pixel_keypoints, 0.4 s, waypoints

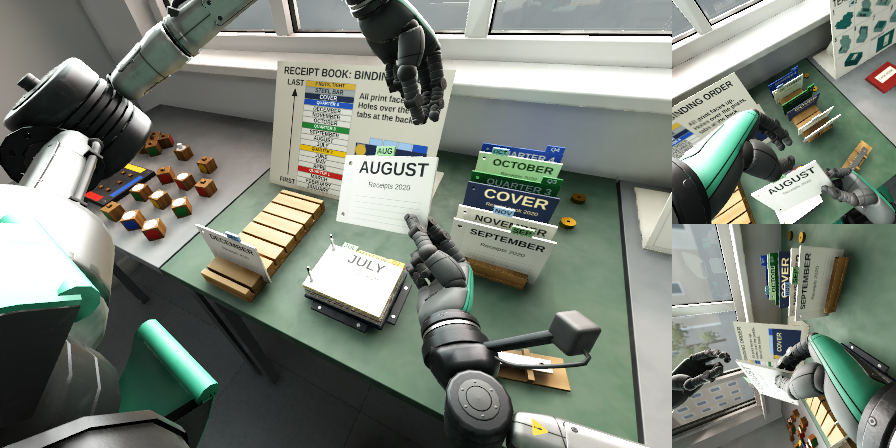R 106 -1 410, -45 -81 38, 62 2 78, 0, tips 15 40 124, 23 54 125, 7 53 125, -9 41 58, -21 41 52. L 115 -147 407, 19 95 26, -64 32 -70, 14, tips 15 -32 124, 23 -62 125, 6 -62 125, -10 -40 60, -22 -40 54. Base. Head 38 36. Camera 1240, -12 -71 -70

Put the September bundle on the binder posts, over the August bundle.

R606649468557522524561529524t503522491i498489495m499490495r499501499l500501499 L654233421644393505649383495t500500500i501500501m500500500r500500503l500501505 B500500500
